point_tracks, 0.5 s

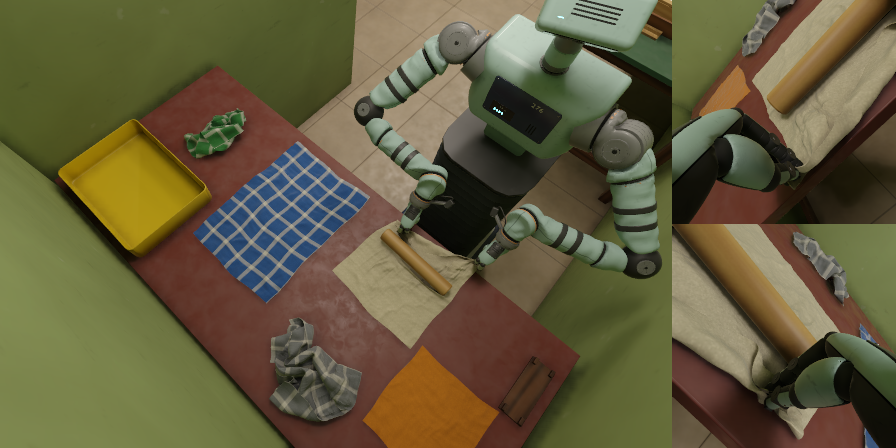R 224 20 1267, -2 41 91, -65 69 -32, 0, tips 11 32 106, 18 40 105, 3 42 106. L 429 118 1192, -2 40 91, 68 -66 31, 0, tips 12 -37 104, 18 -40 105, 3 -36 105. Base. Camera 1178, 1 -40 -91
0: (412.1, 213.1, 1.157)
1: (406.6, 227.1, 1.270)
2: (402.9, 231.4, 1.263)
3: (0.011, 0.032, 0.106)
4: (0.018, 0.040, 0.105)
5: (0.003, 0.042, 0.106)
10: (492.2, 248.5, 1.083)
11: (479.0, 259.9, 1.195)
12: (475.2, 264.5, 1.189)
13: (0.012, -0.037, 0.104)
14: (0.018, -0.040, 0.105)
15: (0.003, -0.036, 0.105)
base: (0.000, 0.000, 0.000)

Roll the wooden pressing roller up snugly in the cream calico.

0: (412.3, 210.5, 1.146)
1: (407.2, 224.5, 1.259)
2: (403.5, 228.9, 1.253)
3: (0.018, 0.076, 0.081)
4: (0.013, 0.016, 0.090)
5: (0.004, 0.028, 0.097)
10: (492.1, 248.5, 1.083)
11: (478.9, 259.9, 1.195)
12: (475.1, 264.5, 1.189)
13: (0.018, -0.071, 0.083)
14: (0.014, -0.017, 0.090)
15: (0.005, -0.026, 0.097)
